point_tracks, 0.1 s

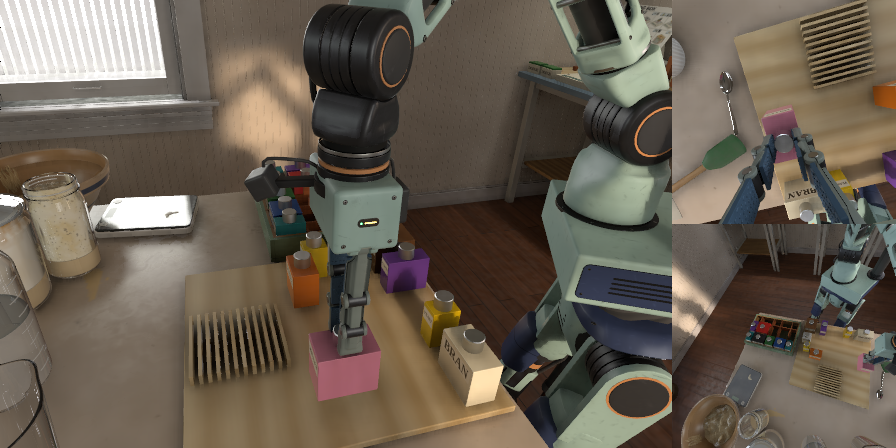R 10 109 501, -3 87 49, -27 -48 84, 25. Base. Camera 480, 2 -87 -49
0: (349.1, 227.4, 0.442)
1: (350.3, 337.9, 0.482)
2: (338.6, 310.6, 0.519)
base: (0.000, 0.000, 0.000)

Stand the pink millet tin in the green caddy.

0: (343.3, 179.8, 0.473)
1: (342.4, 281.0, 0.523)
2: (337.3, 270.5, 0.541)
